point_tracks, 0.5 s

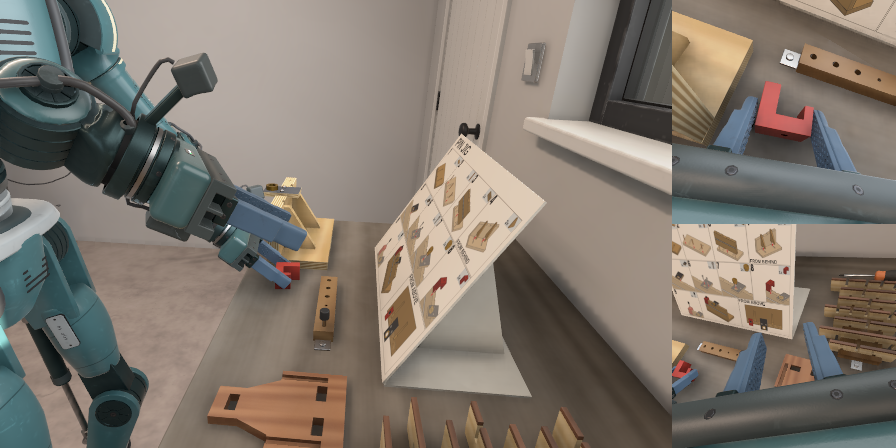R -51 2 409, 77 38 51, 39 35 -85, 39. L -97 89 786, 73 61 31, 8 38 -92, 53. Base. Camera 1240, 5 -93 -37
0: (159.4, 169.6, 0.348)
1: (274.0, 215.0, 0.434)
2: (291.4, 237.3, 0.383)
10: (229.7, 232.2, 0.749)
11: (281.7, 281.0, 0.753)
12: (282.9, 262.0, 0.820)
base: (0.000, 0.000, 0.000)

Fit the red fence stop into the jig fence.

0: (159.4, 169.5, 0.347)
1: (273.9, 214.9, 0.434)
2: (291.4, 237.2, 0.383)
10: (225.5, 223.5, 0.740)
11: (278.3, 271.0, 0.751)
12: (279.5, 256.2, 0.805)
